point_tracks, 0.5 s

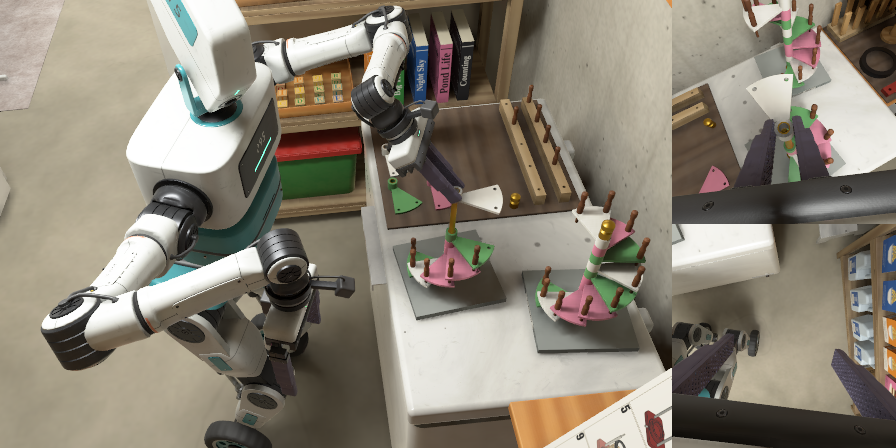R -57 213 1136, 6 65 76, -26 74 -62, 128. L 230 -65 1322, 64 62 46, -28 74 -61, 23. Base. Camera 1248, -6 -65 -76
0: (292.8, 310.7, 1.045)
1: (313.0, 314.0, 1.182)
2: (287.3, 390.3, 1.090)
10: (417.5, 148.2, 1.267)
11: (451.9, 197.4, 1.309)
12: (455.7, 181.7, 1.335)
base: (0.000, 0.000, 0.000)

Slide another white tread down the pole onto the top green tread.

0: (292.8, 310.7, 1.045)
1: (313.0, 314.0, 1.182)
2: (287.3, 390.4, 1.090)
10: (416.3, 178.1, 1.328)
11: (449.6, 222.6, 1.372)
12: (452.5, 210.2, 1.393)
